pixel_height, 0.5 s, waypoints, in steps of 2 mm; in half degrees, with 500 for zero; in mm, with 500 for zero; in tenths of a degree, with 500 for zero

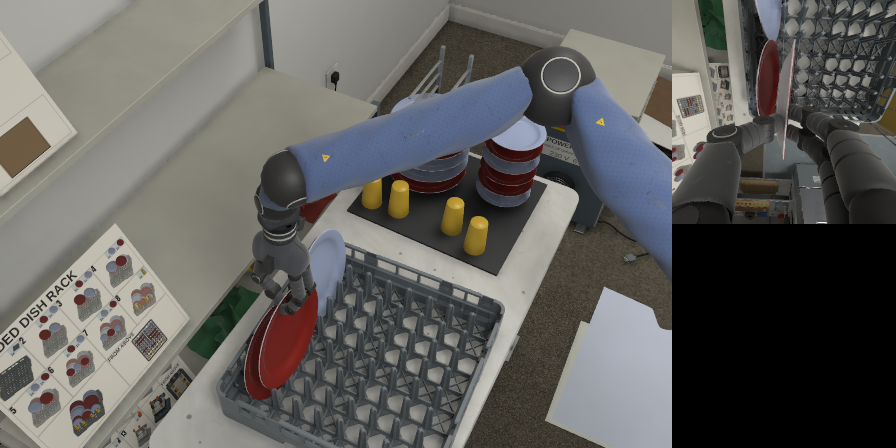R -112 1132 799, -3 100 -9, 89 -2 -46, 0, tips 0 -10 175, 15 9 178, -15 9 178. Base. Camera 2219, -1 75 66, 100 1 0

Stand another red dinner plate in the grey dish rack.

R286313517498497495500t500520490i500479490m500478489 B500500500
